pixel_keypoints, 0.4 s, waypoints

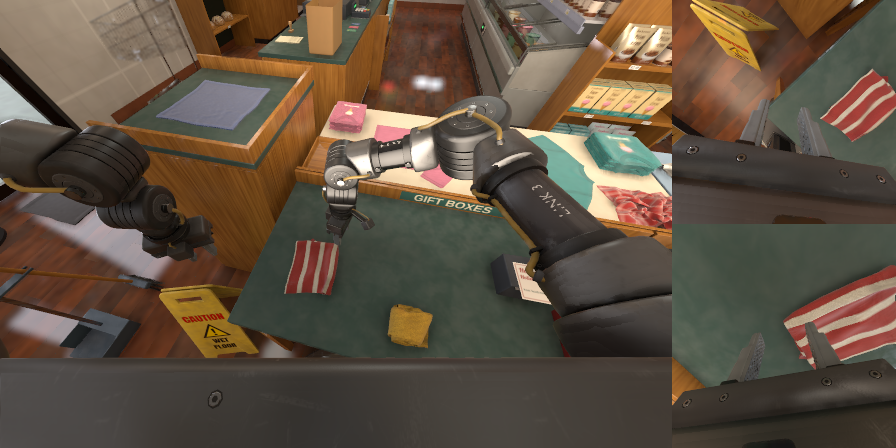R 18 32 717, 1 55 83, -41 76 -50, 52. L -320 70 538, -5 47 88, 94 -27 20, 36. Base. Head 0 54. Camera 1499, 0 -58 -81

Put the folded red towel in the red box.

R506480500509501500500527500 L338508500380536500356546500 B500500575 E500500
